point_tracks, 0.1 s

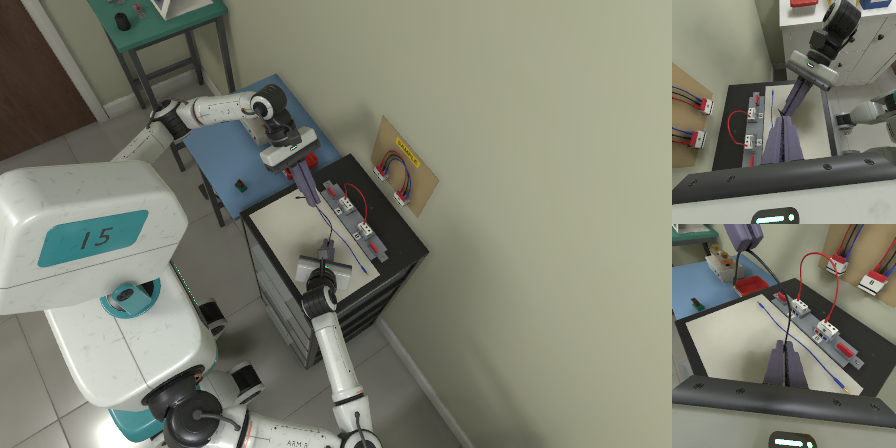R -22 56 1176, 6 -44 90, 98 20 4, 5. L -56 -59 1074, 34 78 53, -76 56 -33, 3. Base. Camera 1128, 8 -42 -90
0: (323.3, 267.4, 1.069)
1: (322.4, 242.9, 1.176)
2: (331.5, 244.8, 1.177)
10: (293.1, 156.9, 1.010)
11: (308.5, 201.5, 1.070)
12: (315.8, 196.4, 1.077)
base: (0.000, 0.000, 0.000)

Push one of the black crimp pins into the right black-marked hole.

0: (337.2, 266.6, 1.063)
1: (337.0, 240.2, 1.168)
2: (344.3, 241.7, 1.168)
10: (292.5, 160.8, 1.030)
11: (310.7, 205.8, 1.077)
12: (318.9, 199.9, 1.085)
